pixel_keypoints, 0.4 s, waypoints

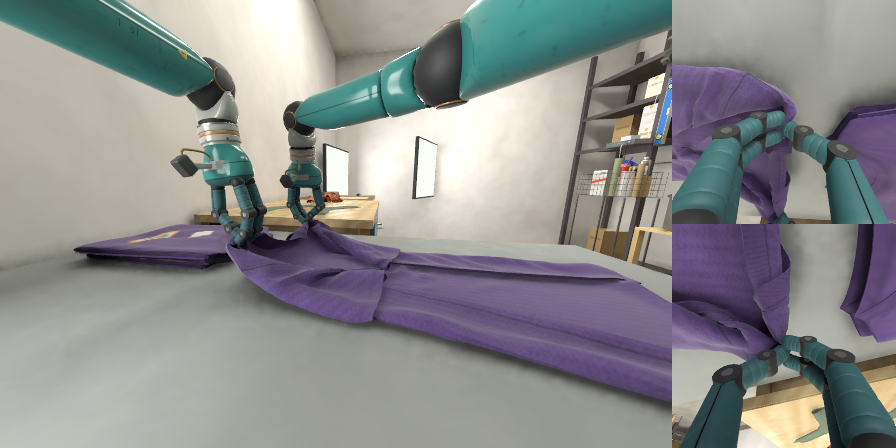R -75 -16 590, 1 90 45, -92 -16 35, 0, tips 0 -3 141, 12 5 144, -12 5 144. L -164 19 387, 12 97 20, -91 3 42, 0, tips 0 6 143, 12 -7 145, -12 -8 145. Base. Head -28 10. Camera 168, 0 -98 -17

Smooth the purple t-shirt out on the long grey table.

R464432514470498516464497516t500522485i500481489m500482490 L386423525396526524406526520t500491496i500508497m500509496 B500500500 E501500
